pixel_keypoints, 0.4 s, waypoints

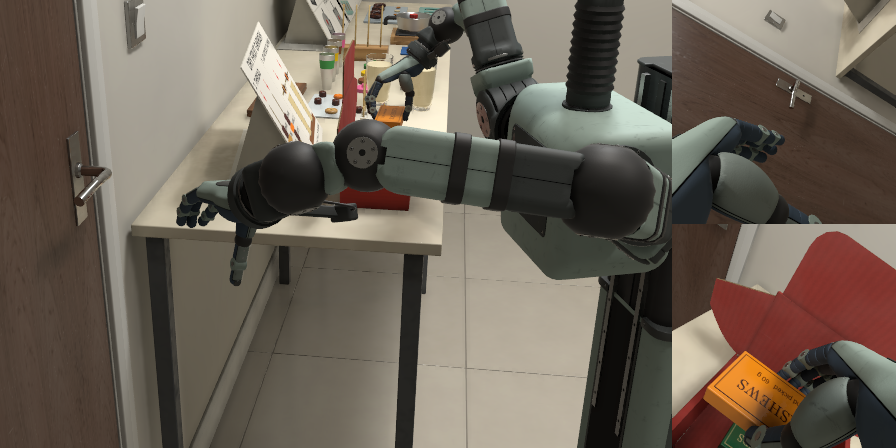R 106 -213 1774, -6 99 10, -99 -7 13, 45, tips 13 11 104, 17 68 105, 3 69 105, -11 69 102. L -135 26 1034, -33 76 56, 49 65 -59, 81, tips 13 10 103, 18 -89 104, 3 -89 105, -11 -90 102. Base. Camera 702, 1 -91 -41

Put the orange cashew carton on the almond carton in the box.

R550278534558368535534366533t500521496i499489498m501494499r501498500 L411407500 B500500500
